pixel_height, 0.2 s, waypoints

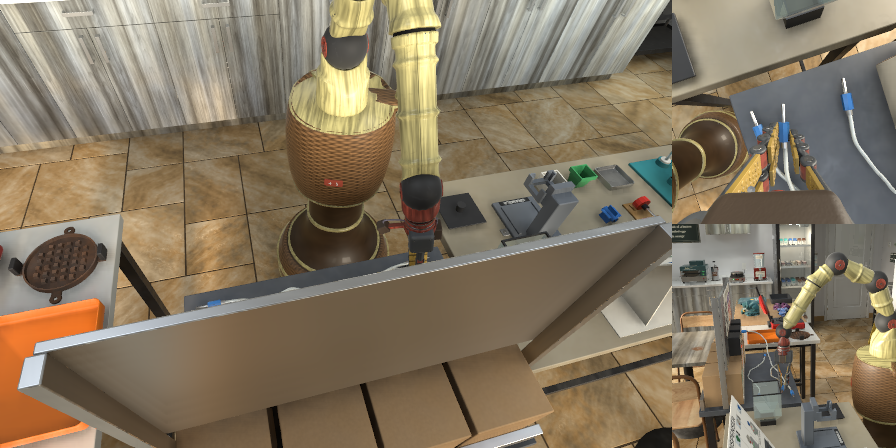R 238 823 529, 18 98 -1, -3 -1 -100, 16. Base. Camera 876, 3 78 62, 100 -4 0

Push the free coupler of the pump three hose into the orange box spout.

R410272063500524500484 B500500500
